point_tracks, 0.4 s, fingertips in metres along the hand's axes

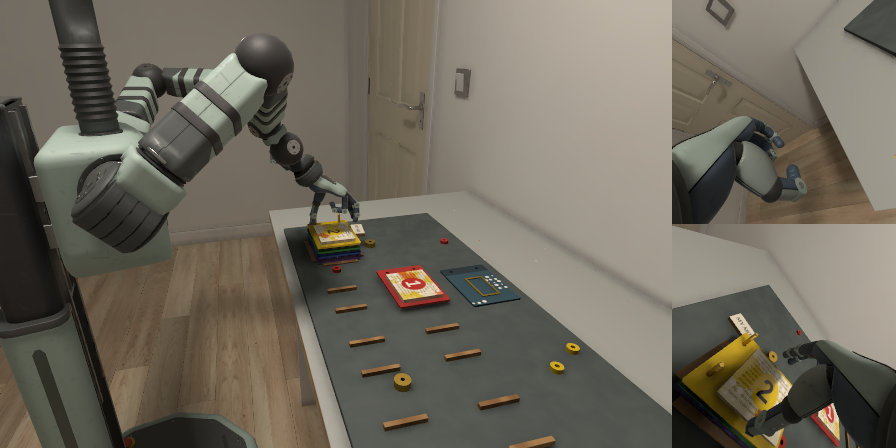R -5 -12 994, 4 93 37, 97 -12 19, 81, tips 13 -11 103, 20 89 104, 5 89 106, -8 33 55. L -156 -184 1301, 2 92 39, -82 24 -52, 17, tips 14 -19 90, 14 -60 91, 6 -36 63, -8 -34 56. Base. Camera 469, -2 -92 -39
0: (330.5, 167.8, 0.950)
1: (311.7, 220.5, 0.985)
2: (353.6, 215.4, 1.004)
3 thumb: (0.013, -0.011, 0.103)
4 index: (0.020, 0.089, 0.104)
5 middle: (0.005, 0.089, 0.106)
6 ring: (-0.008, 0.033, 0.055)
10: (281.2, 123.1, 1.254)
11: (278.5, 163.8, 1.291)
12: (289.2, 161.8, 1.311)
13 thumb: (0.014, -0.019, 0.090)
14 index: (0.014, -0.060, 0.091)
15 middle: (0.006, -0.036, 0.063)
16 ring: (-0.008, -0.034, 0.056)
base: (0.000, 0.000, 0.000)

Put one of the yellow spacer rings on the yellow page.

0: (330.2, 153.9, 0.938)
1: (311.2, 207.7, 0.973)
2: (353.6, 202.8, 0.992)
6 ring: (-0.008, 0.034, 0.055)
10: (281.2, 123.1, 1.254)
11: (278.4, 163.8, 1.291)
12: (289.3, 161.8, 1.311)
13 thumb: (0.014, -0.018, 0.090)
